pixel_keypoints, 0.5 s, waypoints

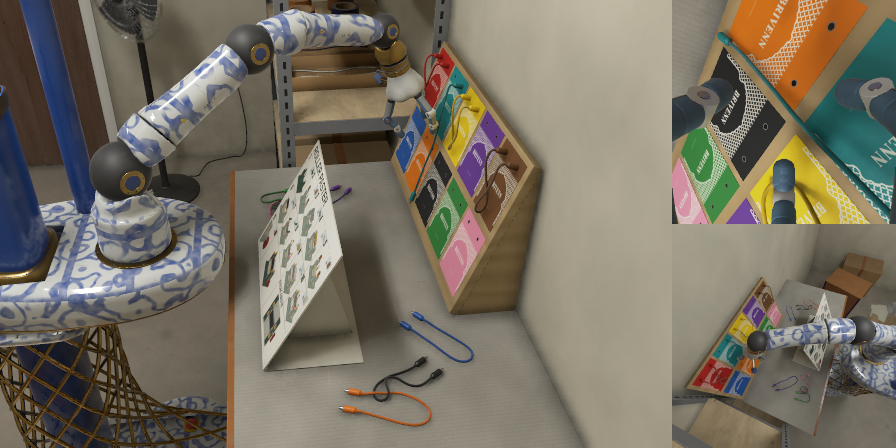R 198 -237 1614, 38 73 56, 92 -38 -13, 75, tips 0 -46 147, 40 23 147, -39 23 147. Base. Camera 963, -1 -82 -57

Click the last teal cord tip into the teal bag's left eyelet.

R576296508581365506602352509t500523500i482490500m519489500
